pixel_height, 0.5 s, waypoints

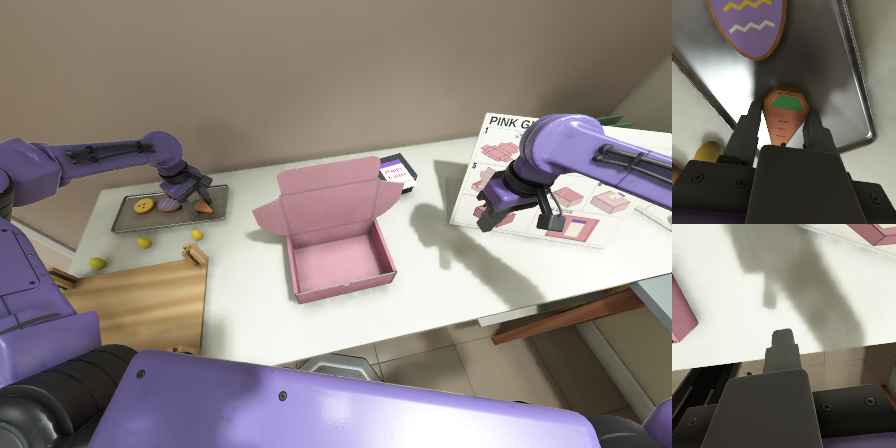R 321 445 296, 0 100 0, 97 0 23, 0. L -413 599 466, 0 100 0, 48 0 88, 46. Base. Head 7 56. Camera 616, 0 83 55, 100 0 0

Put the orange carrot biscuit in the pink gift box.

R485223172 L198203023500500500495 B500500500
